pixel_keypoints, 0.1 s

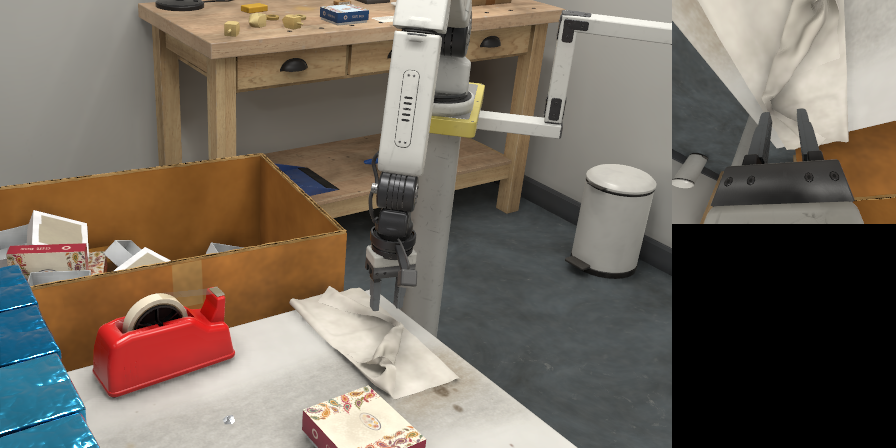R 80 121 1308, -6 90 44, -95 8 -29, 29. Camera 1497, 5 -90 -44

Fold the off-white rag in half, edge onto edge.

R546517483554620480523617489
